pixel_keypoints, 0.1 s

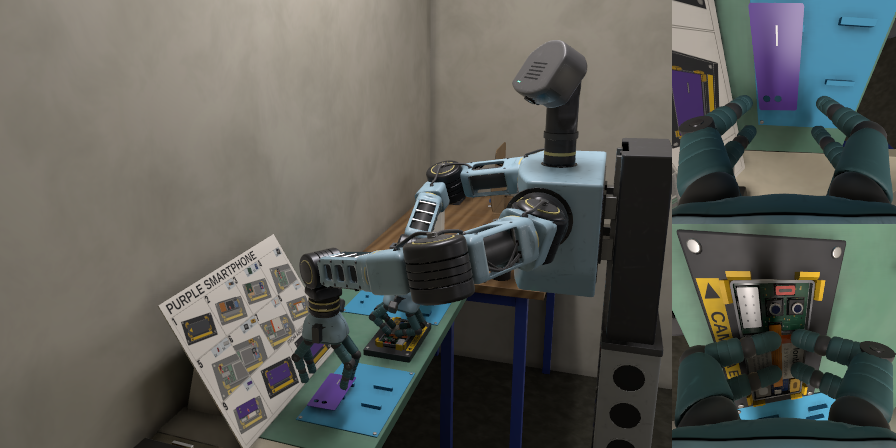R 138 264 1520, -15 92 35, -91 -26 31, 7, tips 19 -10 105, 19 14 109, -19 14 109, -19 -10 104. L -16 291 1244, 4 96 29, 93 7 -35, 63, tips 19 40 131, 19 -40 131, -19 -40 131, -19 40 131. Base. Camera 1512, -4 -96 -29

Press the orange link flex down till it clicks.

R566605503564675502550668504t500490509i500500500m500500500r500490510 L487639500512728499469718501t500502501i500498501m500498501r500502500 B500500500
